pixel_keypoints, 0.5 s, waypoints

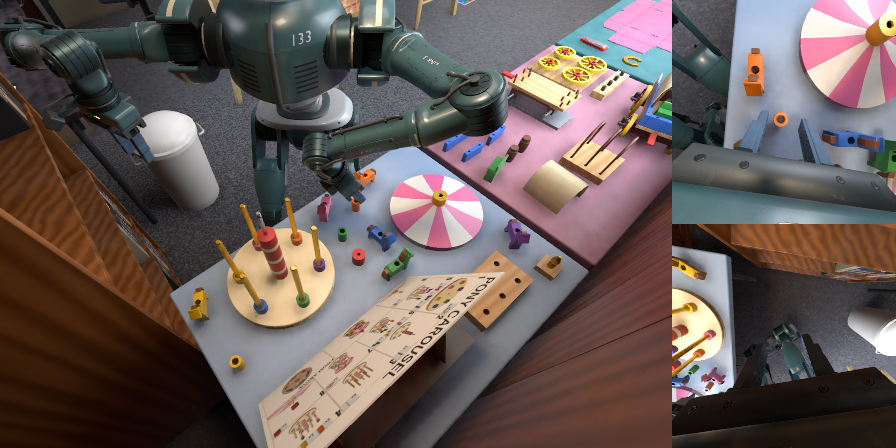R -420 -153 724, 3 56 83, -87 -39 30, 49. L 48 -81 864, 40 30 86, 53 69 -49, 43. Base. Camera 750, -3 -56 -83

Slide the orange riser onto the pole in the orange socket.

R269319500 L500437550525477544512454543 B500500500
